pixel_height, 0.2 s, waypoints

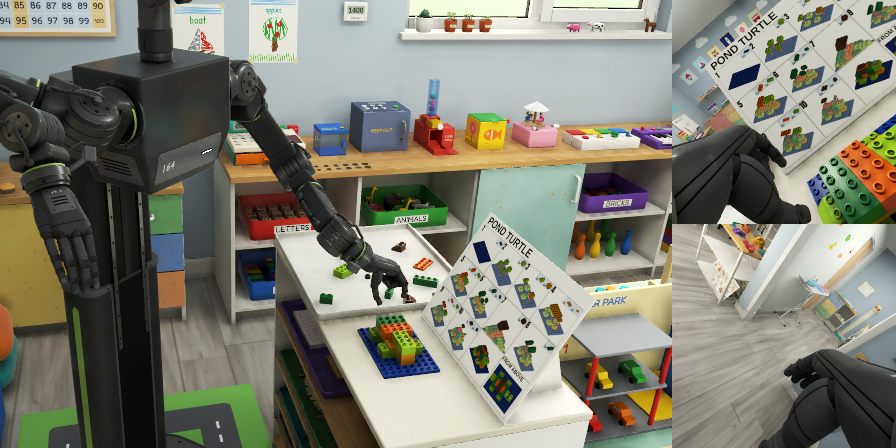R -339 488 923, -1 100 0, 63 1 -78, 81, tips 13 -10 103, 18 89 104, 3 90 105, -11 90 102, -24 88 86. L 169 823 1486, 22 98 -2, -94 21 -27, 30, tips 13 -10 105, 12 -68 105, 5 -37 62, -9 -34 55, -18 -33 50. Base. Camera 910, 2 40 92, 100 -5 0

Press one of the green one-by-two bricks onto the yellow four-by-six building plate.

R076268421t500500500 L390293087494479504481t500490498i501510499m500500499r500500499l501500499
